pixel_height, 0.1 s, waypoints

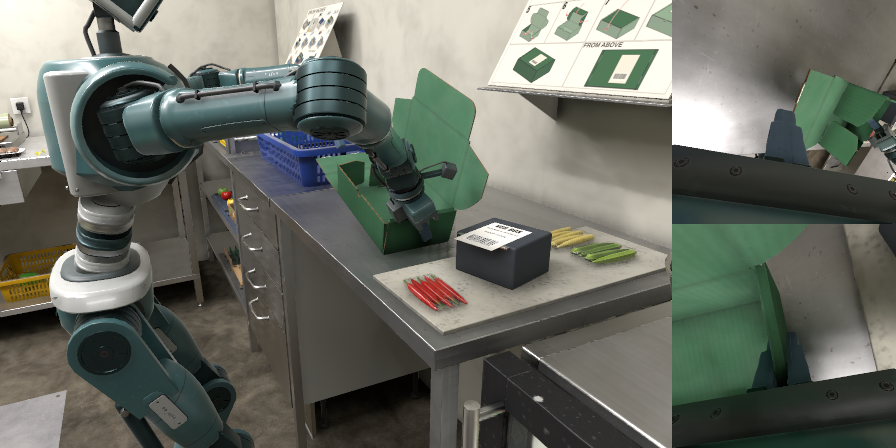R 162 366 984, 32 84 44, 37 32 -87, 8. L 0 246 1366, 31 87 -38, 44 -49 -75, 0. Base. Camera 402, -1 33 94, 100 4 0

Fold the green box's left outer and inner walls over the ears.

R423234031499500500496 L338154123495498499500 B500500500
